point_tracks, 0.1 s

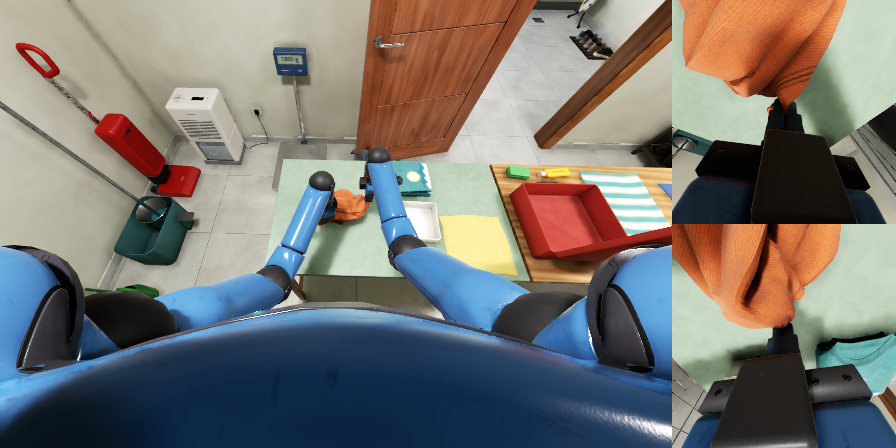R 132 -105 909, 0 45 89, 0 -89 45, 4. L -43 -19 874, 0 46 89, 37 83 -42, 7. Base. Head 0 63. Camera 1663, 0 -45 -89
0: (372.1, 178.2, 0.802)
1: (367.9, 199.4, 0.903)
2: (367.6, 194.5, 0.914)
10: (322.6, 201.1, 0.768)
11: (325.2, 220.8, 0.869)
12: (322.8, 215.2, 0.880)
base: (0.000, 0.000, 0.000)
head: (-0.001, 1.101)

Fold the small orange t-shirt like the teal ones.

0: (372.2, 176.4, 0.792)
1: (368.0, 197.7, 0.894)
2: (367.6, 193.5, 0.904)
10: (322.0, 199.4, 0.760)
11: (324.7, 219.6, 0.861)
12: (322.2, 213.9, 0.873)
head: (0.000, 1.101)
